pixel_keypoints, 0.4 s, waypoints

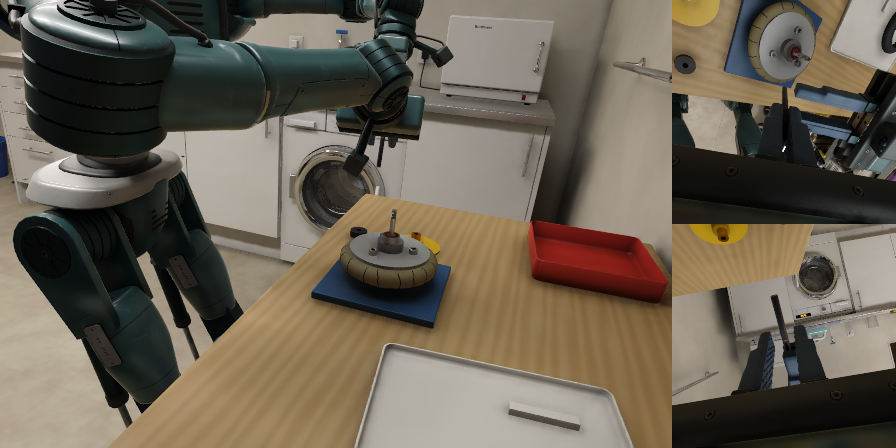R 71 -133 728, 12 15 98, -98 -14 14, 22. L 74 -160 752, -15 98 -13, -9 -14 -99, 5. Base. Camera 371, 6 -92 -38

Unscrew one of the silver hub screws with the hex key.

R502306285533403306479408301 L555244500545345503545352496 B500500500
